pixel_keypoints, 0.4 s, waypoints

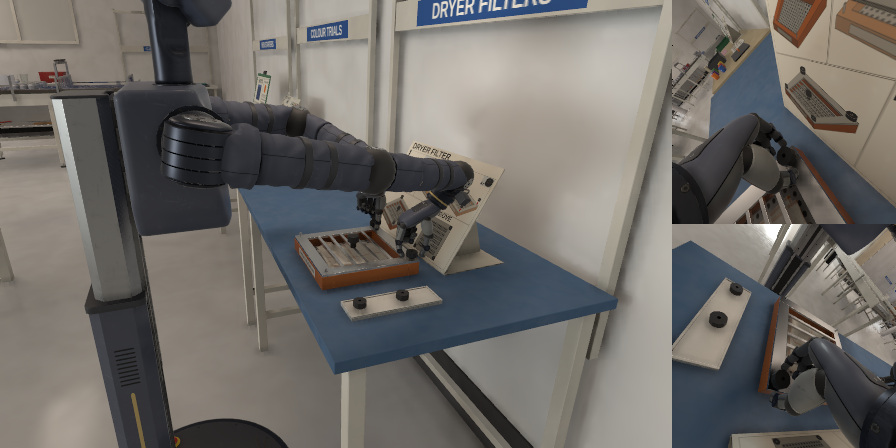R 194 72 1131, 0 93 36, -100 2 -5, 22, tips 15 21 125, 15 73 126, 7 43 74, -10 40 66, -22 39 59. L 118 -5 1333, 0 93 36, 13 35 -93, 22, tips 15 -21 124, 15 -73 126, 7 -43 74, -10 -40 66, -22 -39 59. Base. Camera 1388, 0 -93 -36

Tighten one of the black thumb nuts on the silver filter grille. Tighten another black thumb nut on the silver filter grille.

R578474500581540500568541501t500508500i500492500m500500500r500501499l500500499 L539438500539499503536493497t500496500i500508500m500500500r500500500l500500500 B500500500
